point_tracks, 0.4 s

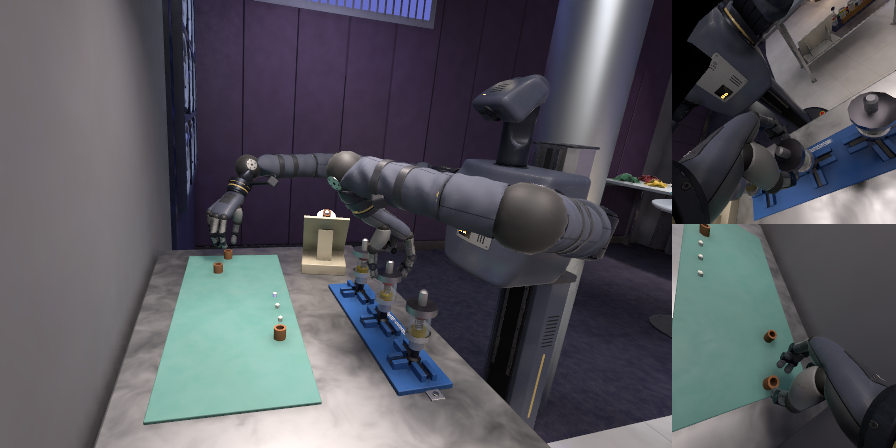R -300 49 1089, -7 96 27, -43 22 -88, 31, tips 15 24 124, 24 70 125, 6 69 126, -10 40 66, -22 39 60. L 106 94 784, -8 96 28, -93 3 -36, 45, tips 14 -16 124, 24 -76 126, 6 -75 125, -10 -43 56, -22 -42 51. Base. Camera 1281, 8 -96 -27
0: (226.8, 198.4, 1.056)
1: (232.9, 238.4, 1.111)
2: (220.6, 243.0, 1.067)
3: (0.015, 0.024, 0.124)
4: (0.024, 0.070, 0.125)
5: (0.006, 0.069, 0.126)
6: (-0.010, 0.040, 0.066)
7: (-0.022, 0.039, 0.060)
10: (395.3, 212.0, 0.750)
11: (373.5, 271.3, 0.772)
12: (402.1, 268.9, 0.795)
13: (0.014, -0.016, 0.124)
14: (0.024, -0.076, 0.126)
15: (0.006, -0.075, 0.125)
16: (-0.010, -0.043, 0.056)
17: (-0.022, -0.042, 0.051)
base: (0.000, 0.000, 0.000)

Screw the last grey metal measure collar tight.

0: (226.7, 198.4, 1.056)
1: (232.8, 238.4, 1.111)
2: (220.5, 243.1, 1.067)
4: (0.024, 0.069, 0.125)
6: (-0.010, 0.040, 0.067)
7: (-0.022, 0.040, 0.060)
10: (395.0, 212.1, 0.751)
11: (372.0, 271.9, 0.769)
12: (403.1, 268.4, 0.799)
13: (0.015, -0.011, 0.124)
14: (0.024, -0.081, 0.126)
15: (0.005, -0.080, 0.125)
16: (-0.010, -0.042, 0.056)
17: (-0.021, -0.041, 0.052)
